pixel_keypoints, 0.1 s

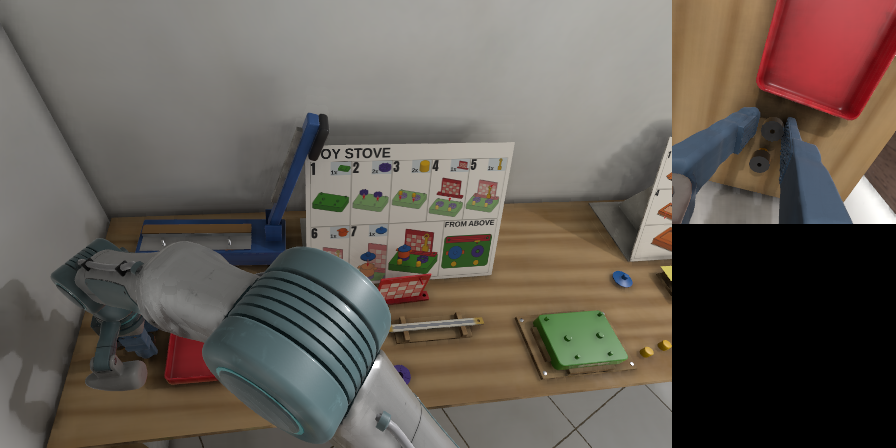R -342 224 723, -10 63 77, 17 78 -61, 31. Base. Camera 752, 9 -62 -78

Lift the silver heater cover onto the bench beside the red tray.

R289637486311661488308703488 B500500500
